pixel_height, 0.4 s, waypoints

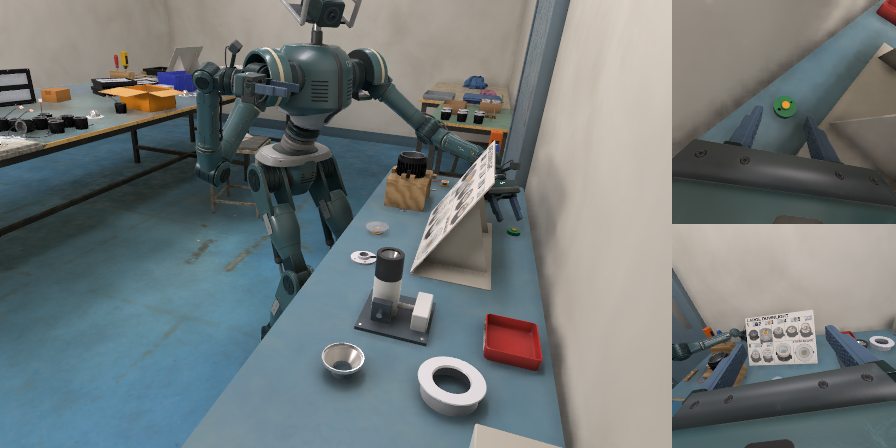R -108 166 1149, 98 7 -16, -16 -5 -99, 110. L 562 527 1282, 21 65 -73, -96 0 -27, 58. Base. Camera 566, 2 41 91, 100 -5 0

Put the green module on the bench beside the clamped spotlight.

R287089401 L509217038500500500500 B500500500
